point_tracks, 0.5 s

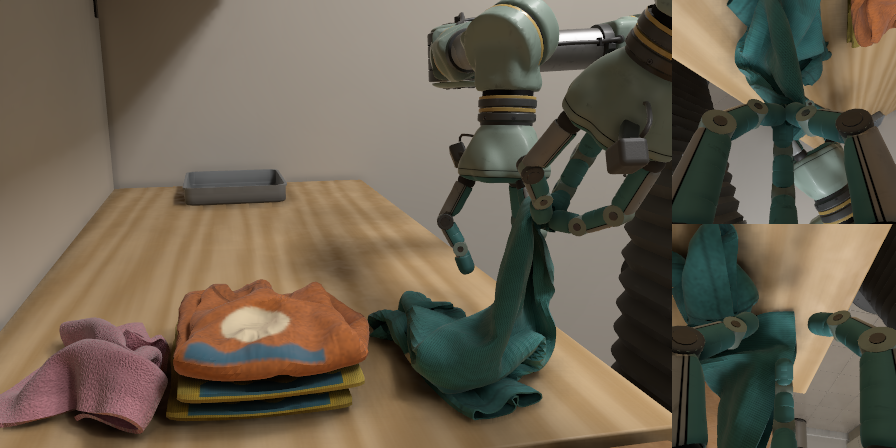R 177 42 684, -2 99 13, 99 4 -15, 48, tips 0 -33 147, 27 16 147, -27 16 147. L 188 -10 542, -28 70 65, -95 -14 -27, 0, tips 0 9 144, 6 -3 142, -6 -5 143. Base. Camera 289, 0 -97 -24
0: (503.5, 151.4, 0.668)
1: (465.6, 260.3, 0.689)
2: (529.1, 263.4, 0.679)
3: (0.000, -0.033, 0.147)
4: (0.027, 0.016, 0.147)
5: (-0.027, 0.016, 0.147)
10: (635.6, 95.8, 0.464)
11: (542.8, 210.2, 0.539)
12: (562.7, 213.5, 0.545)
13: (0.000, 0.009, 0.144)
14: (0.006, -0.003, 0.142)
15: (-0.006, -0.005, 0.143)
base: (0.000, 0.000, 0.000)

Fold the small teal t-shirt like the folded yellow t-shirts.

0: (507.1, 186.8, 0.654)
1: (481.0, 298.1, 0.673)
2: (524.7, 298.5, 0.671)
3: (0.000, -0.024, 0.146)
4: (0.019, 0.011, 0.145)
5: (-0.020, 0.012, 0.145)
10: (642.1, 104.2, 0.457)
11: (535.6, 209.2, 0.537)
12: (570.4, 214.7, 0.547)
13: (0.000, -0.010, 0.132)
14: (-0.016, 0.009, 0.124)
15: (0.016, 0.010, 0.124)
base: (0.000, 0.000, 0.001)
